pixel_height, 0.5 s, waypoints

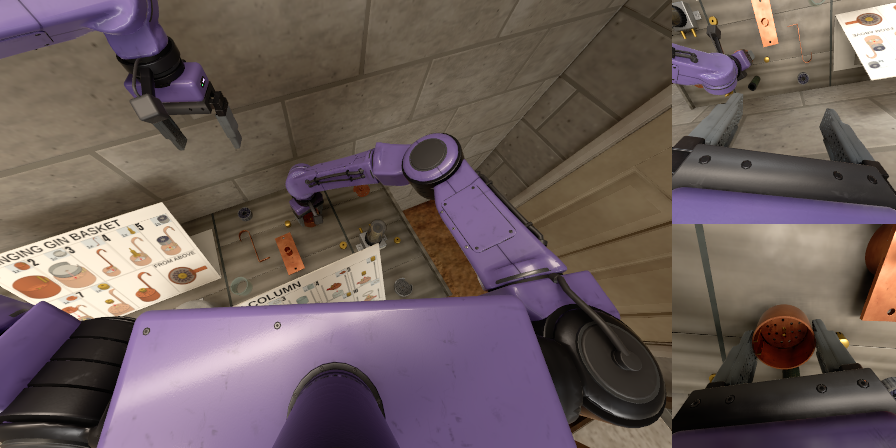R -91 706 351, 0 100 0, -79 0 -62, 66. L -240 317 317, 0 100 0, -100 0 -4, 94. Base. Head -2 66. Camera 755, 0 91 41, 100 0 0

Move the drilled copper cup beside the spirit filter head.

R308212072500500500494 L207139439 B500500500
